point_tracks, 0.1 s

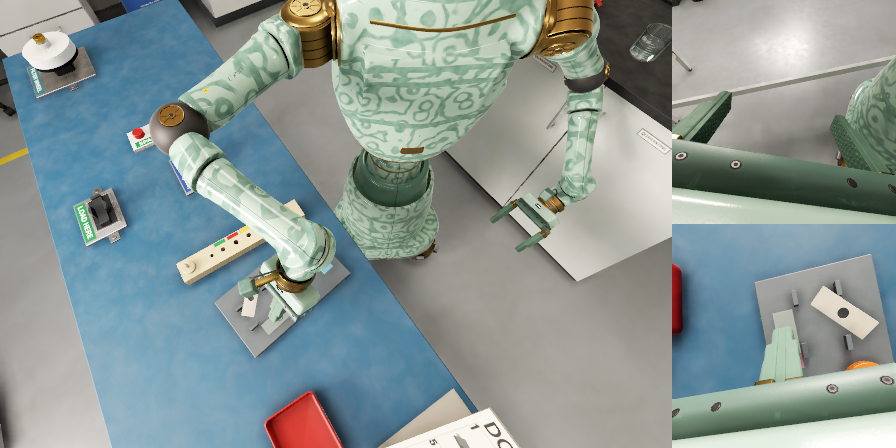R -118 178 666, -34 69 64, -67 -65 34, 0. L 495 26 980, -73 61 31, -27 -67 70, 110. Base. Camera 1570, -3 -44 -90
0: (290.9, 277.5, 0.589)
1: (278.1, 316.9, 0.663)
2: (271.9, 309.3, 0.670)
10: (543.8, 206.1, 0.943)
11: (492.5, 217.3, 1.025)
12: (520.3, 248.1, 0.935)
base: (0.000, 0.000, 0.000)

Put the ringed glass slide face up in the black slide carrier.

0: (291.5, 280.6, 0.604)
1: (278.9, 318.9, 0.677)
2: (272.8, 311.5, 0.684)
10: (543.8, 206.0, 0.943)
11: (492.5, 217.3, 1.026)
12: (520.3, 248.0, 0.935)
